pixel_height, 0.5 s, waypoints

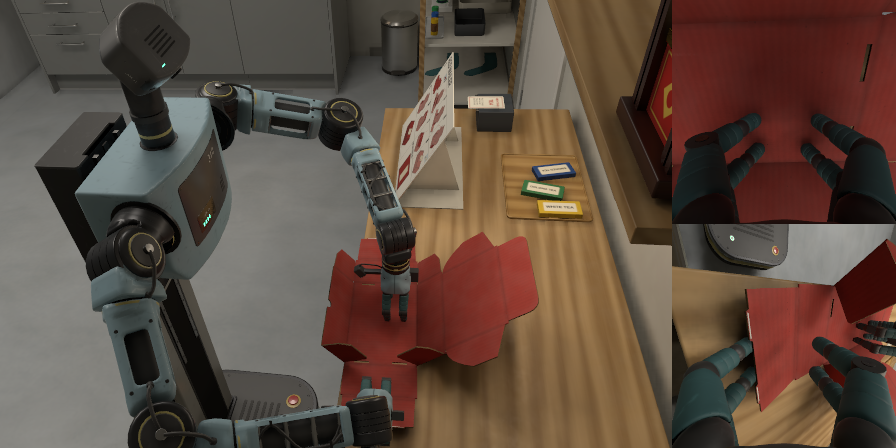R 2 993 583, 6 82 57, 9 -57 82, 58, tips 19 -37 131, 19 37 131, -19 37 131, -19 -36 131. L 61 1017 855, 0 100 0, 15 0 99, 50, tips 19 35 130, 19 -31 130, -19 -30 130, -19 27 130. Base. Camera 1033, -5 66 75, 100 8 0

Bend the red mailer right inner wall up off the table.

R377375098500500500499t500501500i500500500m500500500r500500500 L395307008500500500504t500500500i500497501m500494500r500507501 B500500500
